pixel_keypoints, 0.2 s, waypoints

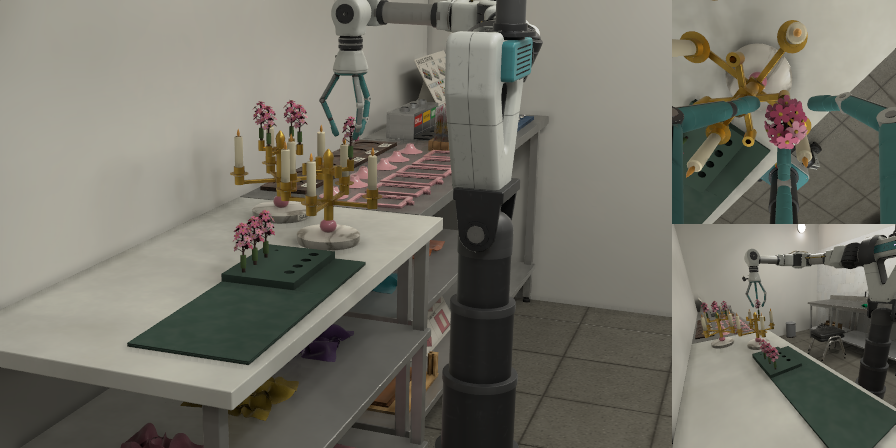R 36 -226 2571, 0 96 26, 98 5 -18, 56, tips 0 -34 199, 29 17 199, -30 17 200. Base. Camera 728, 0 -97 -26

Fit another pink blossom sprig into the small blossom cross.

R513279498497351498530353498t500500500i500500500m500500500 B500501500
